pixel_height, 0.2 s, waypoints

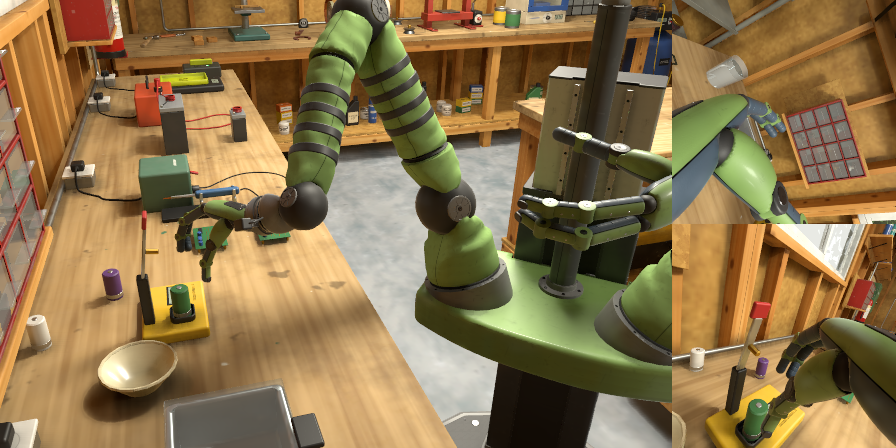R -251 529 910, -54 84 5, -63 -44 64, 58, tips 15 5 146, 23 77 144, 6 78 144. L 220 228 575, -88 -6 47, 47 -27 84, 118, tips 15 27 141, 23 -110 144, 6 -110 144. Camera 680, 0 45 89, 100 1 0

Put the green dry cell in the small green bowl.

R186269131500500500501t500499500i500499500m500499500 L549168452500500500500
